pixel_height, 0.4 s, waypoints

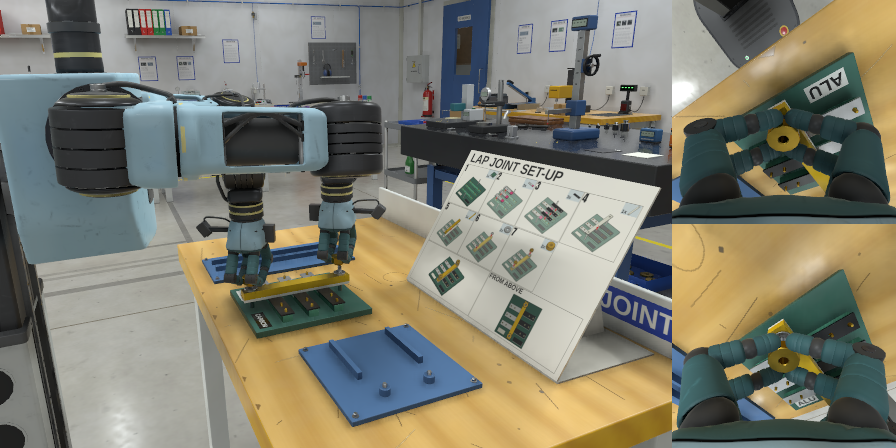R -3 360 955, 0 100 0, -19 0 -98, 3, tips 19 -10 107, 19 9 107, -19 8 107, -19 -9 107. L -163 375 886, -1 100 0, 14 0 99, 1, tips 19 9 107, 19 -9 107, -19 -9 107, -19 8 107. Base. Camera 425, -1 28 96, 100 2 0

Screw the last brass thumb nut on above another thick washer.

R338267062500500500497t500501500i500497498m500498499r500503498 L250288049501501499499t500498499i500504498m500504497r500497497 B500500500
